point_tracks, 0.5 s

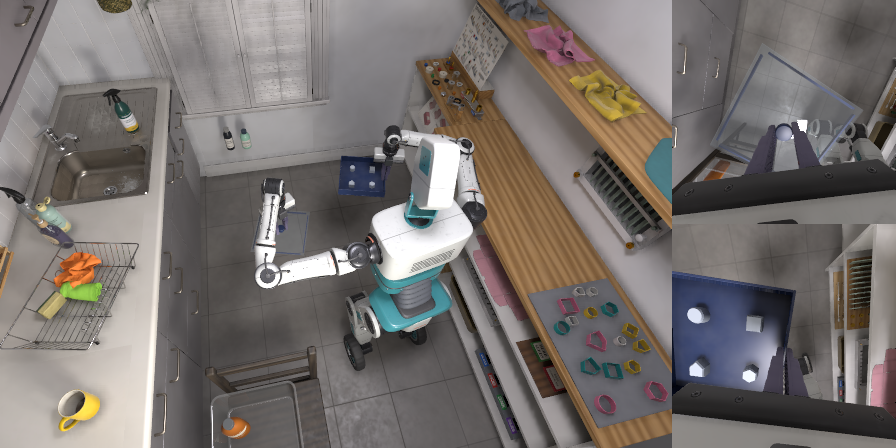R 225 -218 1712, -3 56 83, 100 7 -1, 4. L -220 19 1472, -3 56 83, 81 -48 35, 29. Base. Camera 1408, 4 -56 -83
0: (387.1, 158.0, 1.612)
1: (380.8, 176.0, 1.712)
2: (385.8, 176.3, 1.711)
10: (277.0, 210.0, 1.373)
11: (285.2, 224.9, 1.480)
12: (274.7, 230.7, 1.463)
base: (0.000, 0.000, 0.000)

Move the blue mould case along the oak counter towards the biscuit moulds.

0: (387.8, 157.9, 1.610)
1: (381.3, 175.9, 1.709)
2: (385.6, 176.3, 1.709)
10: (277.1, 210.0, 1.371)
11: (284.3, 225.4, 1.477)
12: (275.9, 230.1, 1.464)
base: (-0.133, 0.016, -0.239)
